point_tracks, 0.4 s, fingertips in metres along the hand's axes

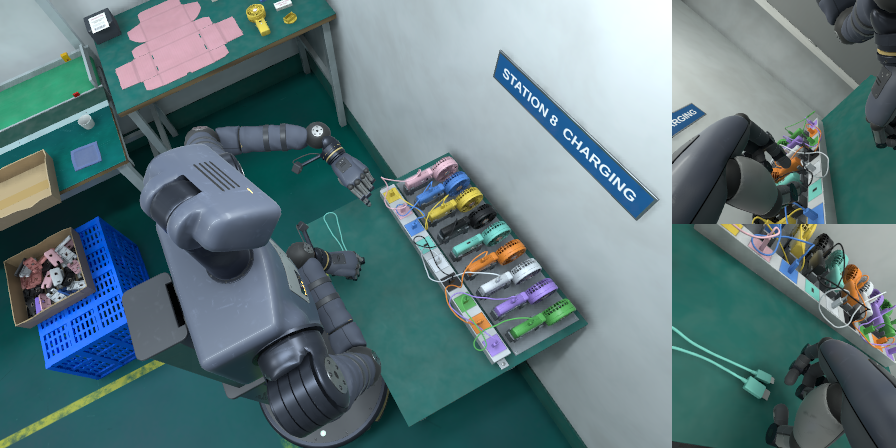R 35 140 1274, 15 51 85, 96 -27 -1, 12, tips 17 28 106, 17 66 108, 6 44 74, -10 40 66, -21 39 60. L 81 -66 1193, 57 65 51, -31 -40 86, 7, tips 15 -31 125, 16 -63 126, 6 -43 74, -10 -40 66, -22 -39 60. Base. Camera 1224, -14 -45 -88
0: (341.1, 252.1, 1.172)
1: (341.4, 271.7, 1.274)
2: (351.9, 268.8, 1.274)
3 thumb: (0.017, 0.028, 0.106)
4 index: (0.017, 0.066, 0.108)
5 middle: (0.006, 0.044, 0.074)
6 ring: (-0.010, 0.040, 0.066)
7 little: (-0.021, 0.039, 0.060)
10: (340.1, 168.3, 1.132)
11: (362.5, 197.6, 1.205)
12: (366.2, 201.1, 1.181)
13 thumb: (0.015, -0.031, 0.125)
14 index: (0.016, -0.063, 0.126)
15 middle: (0.006, -0.043, 0.074)
16 ring: (-0.010, -0.040, 0.066)
17 little: (-0.022, -0.039, 0.060)
base: (0.000, 0.000, 0.000)

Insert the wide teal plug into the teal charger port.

0: (345.4, 260.8, 1.191)
1: (344.9, 277.5, 1.297)
2: (355.2, 274.8, 1.296)
4 index: (0.017, 0.067, 0.108)
6 ring: (-0.010, 0.041, 0.066)
10: (340.1, 168.5, 1.132)
11: (362.5, 197.8, 1.204)
12: (366.2, 201.2, 1.181)
17 little: (-0.021, -0.039, 0.059)
